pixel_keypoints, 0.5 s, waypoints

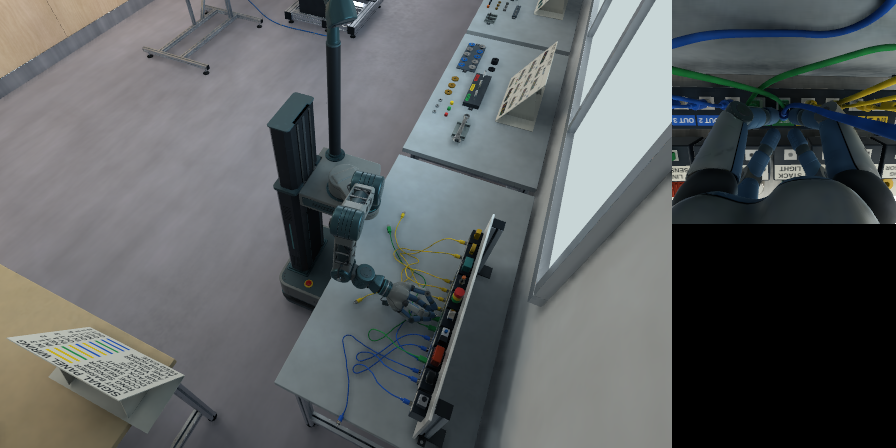R 325 304 1382, 88 47 -3, 45 -87 -20, 23, tips 0 -21 157, 21 0 157, 0 21 157, -20 0 157. Base. Camera 1385, -1 -59 -81

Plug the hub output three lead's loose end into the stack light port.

R562606501589639502596621500t500500500i501500500m500501500r499500500 B500500500
